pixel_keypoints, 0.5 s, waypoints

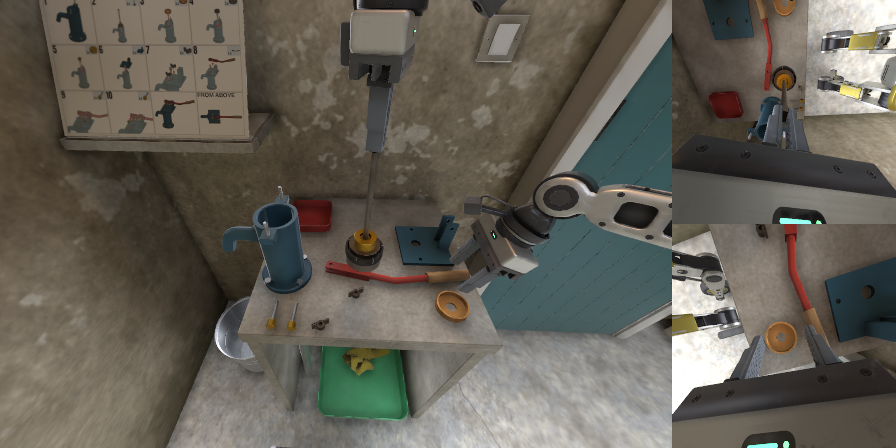R 250 96 473, -35 66 67, 11 -67 73, 57. L 51 -108 300, 0 75 67, -32 63 -71, 7. Base. Head 3 41. Camera 494, 0 -75 -66

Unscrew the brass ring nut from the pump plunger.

R664585510596634481594582483 L608344647579480626585470595 B500500500 E500499
